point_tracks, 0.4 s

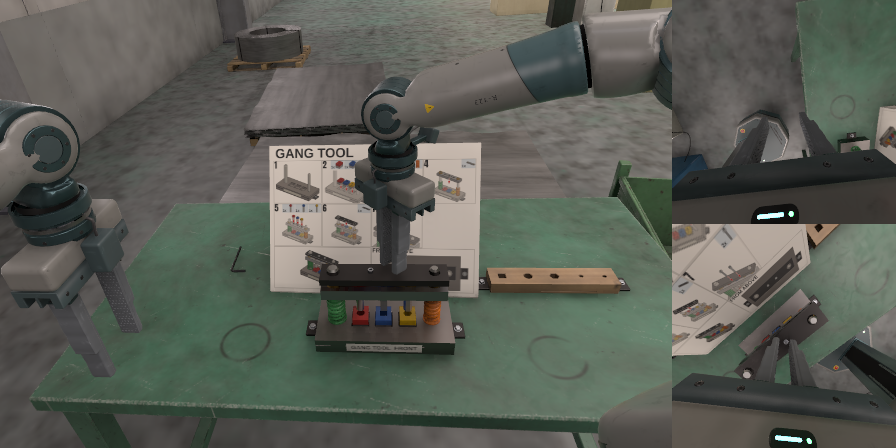R 94 61 747, 7 83 55, 58 42 -70, 19. L -265 144 544, 6 84 54, 9 -54 83, 57. Base. Camera 1485, -7 -84 -54
0: (391.8, 197.2, 0.681)
1: (384.4, 254.3, 0.761)
2: (400.0, 265.4, 0.734)
10: (78.6, 264.1, 0.479)
11: (130.4, 319.8, 0.576)
12: (98.5, 368.8, 0.512)
base: (0.000, 0.000, 0.000)

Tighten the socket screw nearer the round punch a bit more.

0: (372.4, 196.5, 0.685)
1: (362.2, 258.8, 0.753)
2: (385.6, 259.4, 0.748)
10: (77.9, 264.3, 0.479)
11: (129.9, 320.0, 0.576)
12: (97.9, 369.0, 0.512)
